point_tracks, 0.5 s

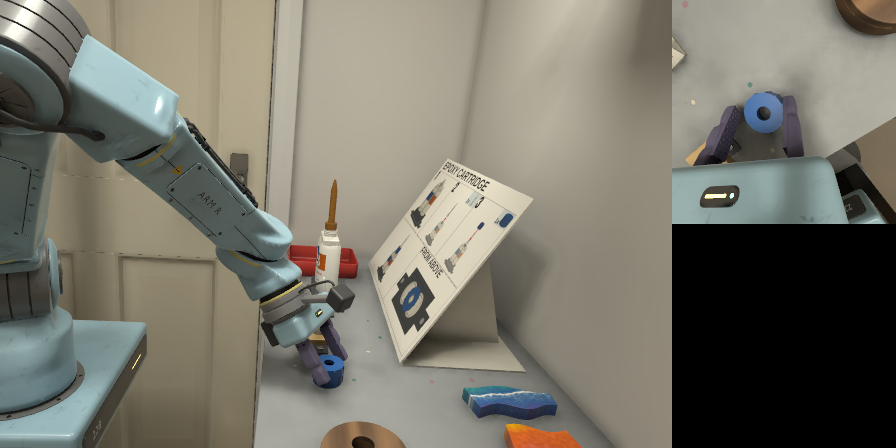R -18 196 613, 46 89 0, -39 21 -90, 52. Camera 1222, 9 -96 -26
0: (279.0, 290.9, 0.612)
1: (332.1, 358.7, 0.645)
2: (309.3, 385.8, 0.580)

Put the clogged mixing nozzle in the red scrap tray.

0: (275.4, 267.6, 0.603)
1: (329.4, 337.6, 0.636)
2: (305.9, 362.7, 0.571)
